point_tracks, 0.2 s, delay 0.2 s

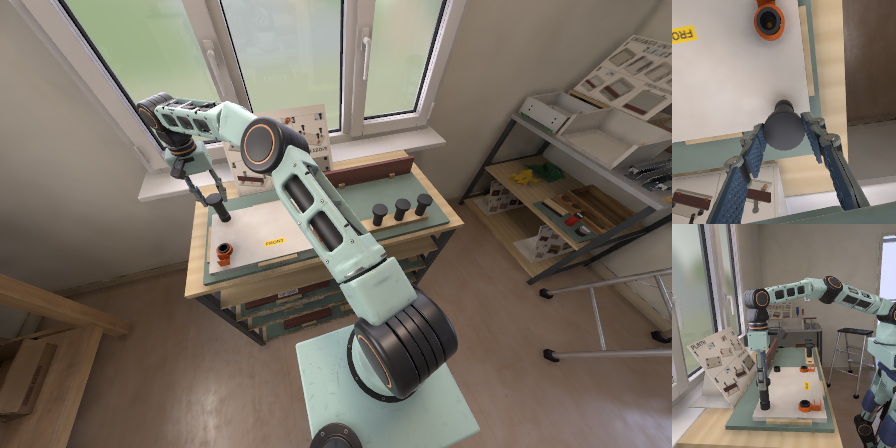R -406 -87 741, 0 62 79, -92 30 -24, 50. Base. Head -17 52. Camera 676, 0 -62 -79
0: (194.5, 167.2, 0.647)
1: (223.4, 193.9, 0.749)
2: (201.2, 199.6, 0.733)
base: (0.000, 0.000, 0.000)
head: (-0.304, 0.906)

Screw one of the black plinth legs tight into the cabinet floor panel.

0: (195.3, 167.3, 0.648)
1: (219.4, 199.9, 0.734)
2: (206.6, 193.6, 0.752)
